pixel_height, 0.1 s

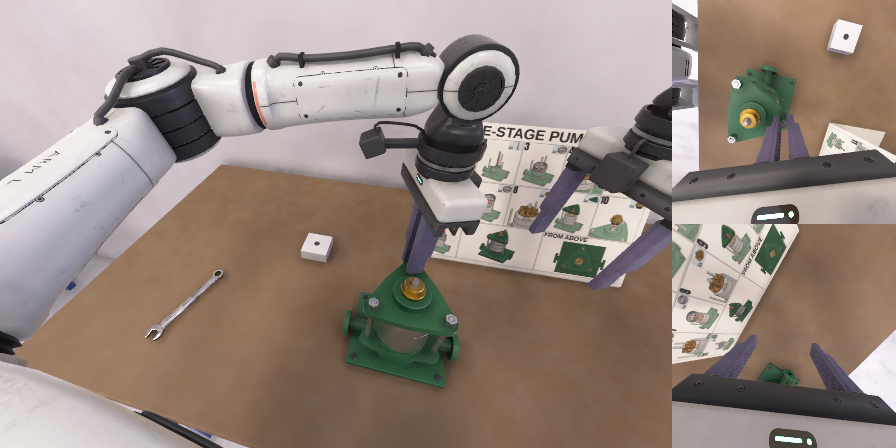R 349 300 267, 0 100 0, 21 0 -98, 100. L 122 325 269, -1 100 0, -11 0 99, 12. Base. Head 21 43. Camera 479, 0 68 74, 100 0 0

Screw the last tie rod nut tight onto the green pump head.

R567249179 L414259155500559499488
